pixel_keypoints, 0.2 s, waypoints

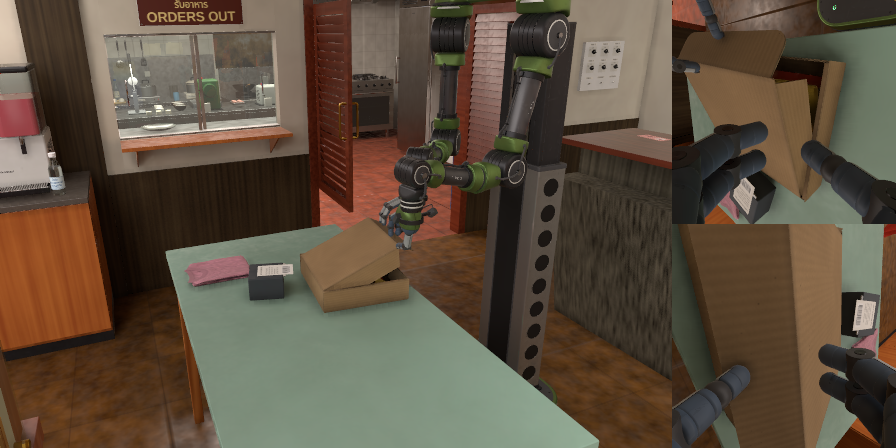R 182 5 1761, -61 79 9, -74 -52 -42, 50, tips 0 -34 146, 12 34 147, -12 33 146. L 176 41 1539, -17 51 84, 24 85 -47, 24, tips 0 21 145, 12 -20 147, -12 -20 147. Base. Camera 805, -2 -94 -34

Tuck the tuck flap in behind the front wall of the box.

R578458501559507498548492500t500500500i500500499m500501500 L572487500562532499558508501t500500500i500500500m500500500 B500500500
